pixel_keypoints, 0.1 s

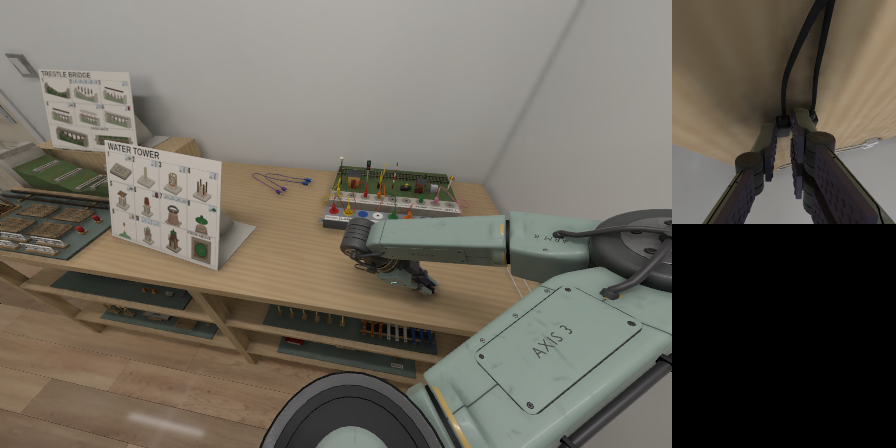R 228 158 574, 73 52 45, 28 -82 50, 11. Base. Camera 532, 0 -73 -68

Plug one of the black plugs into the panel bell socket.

R561554480589591487590580478 B500500500
